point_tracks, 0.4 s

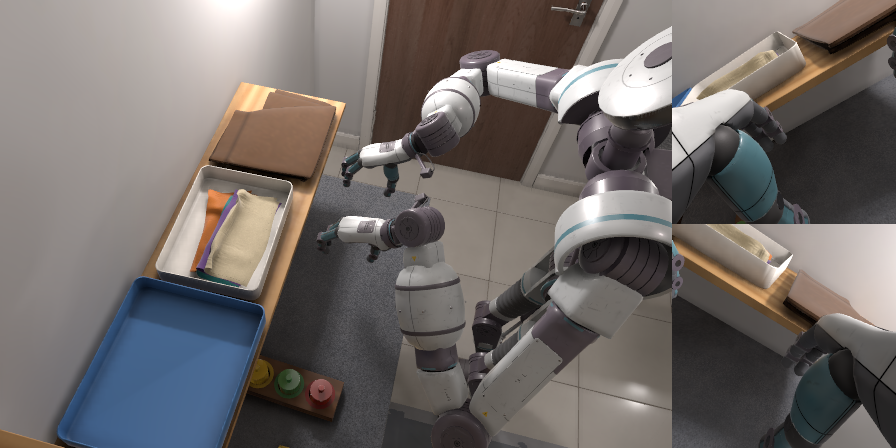R 85 -103 1555, -19 58 79, -96 -29 -1, 90, tips 21 3 154, 30 113 155, 6 113 155. L 34 64 1433, -17 50 85, 96 29 2, 90, tips 21 -3 153, 30 -113 155, 6 -114 154. Base. Camera 1522, 4 -58 -82
0: (378.2, 153.8, 1.460)
1: (386.8, 190.3, 1.556)
2: (347.4, 178.2, 1.555)
3: (0.021, 0.003, 0.154)
4: (0.030, 0.113, 0.155)
5: (0.006, 0.113, 0.155)
10: (358.8, 224.9, 1.331)
11: (370.2, 255.5, 1.434)
12: (327.4, 242.5, 1.432)
13: (0.021, -0.003, 0.153)
14: (0.030, -0.113, 0.155)
15: (0.006, -0.114, 0.154)
base: (0.000, 0.000, 0.000)

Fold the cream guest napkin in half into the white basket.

done
